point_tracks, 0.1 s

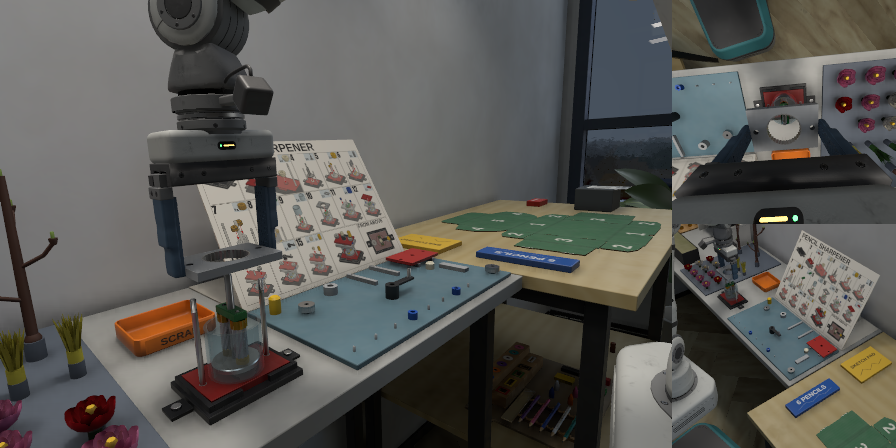R -114 29 406, 4 98 19, -71 16 -68, 93. Camera 245, -5 -98 -19
0: (212.1, 131.1, 0.383)
1: (269.6, 240.2, 0.444)
2: (169.4, 263.8, 0.367)

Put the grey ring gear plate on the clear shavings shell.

0: (212.0, 134.7, 0.383)
1: (265.5, 244.3, 0.441)
2: (174.3, 266.1, 0.371)
